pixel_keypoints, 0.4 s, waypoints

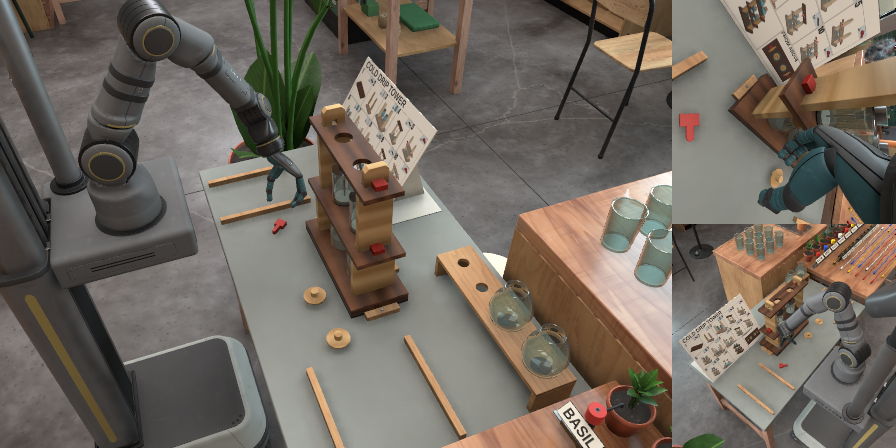R -126 -57 1332, -24 93 27, 97 21 16, 43, tips 13 11 105, 18 67 105, 3 67 105. Base. Camera 1011, -3 -74 -67

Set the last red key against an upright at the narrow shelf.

R445401557429462584454472562t500500499i500501500m500500500 B500500500
